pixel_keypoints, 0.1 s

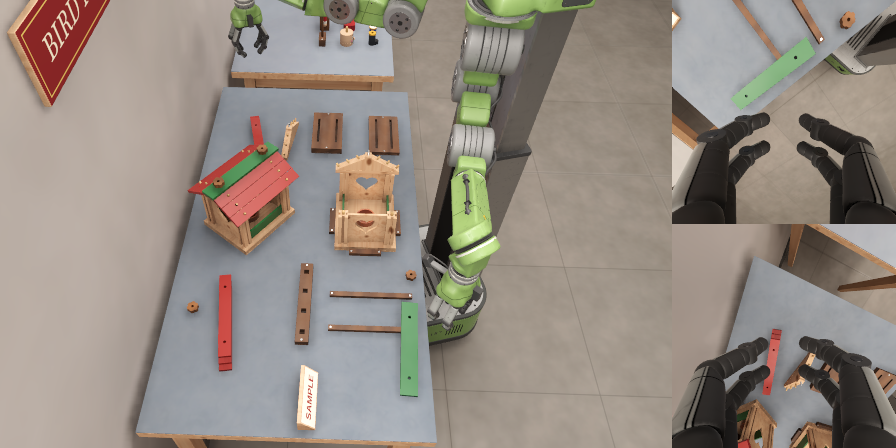R -273 -559 1727, -1 62 78, 92 -30 26, 34, tips 18 -25 147, 18 25 147, -18 25 146, -18 -25 146. L 251 193 1197, -1 63 78, 67 -57 47, 31, tips 18 24 146, 18 -24 146, -18 -24 146, -18 24 146. Base. Camera 1254, 1 -62 -78

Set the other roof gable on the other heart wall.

R410185502404240501423234502t500500500i500501500m500500500r500500500 L621583501618614502604639499t500500500i500500500m500499500r500500500
